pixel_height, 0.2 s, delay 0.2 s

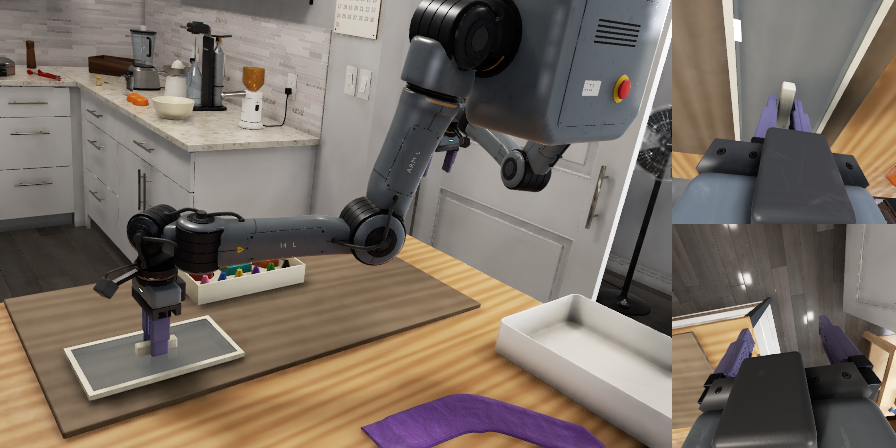R 349 424 1754, -9 98 19, 79 -5 61, 94. L -247 568 885, 0 100 1, 60 0 -80, 22. Base. Camera 608, 4 34 94, 99 -11 0

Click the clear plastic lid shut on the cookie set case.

L155341043500500500478 B500500500
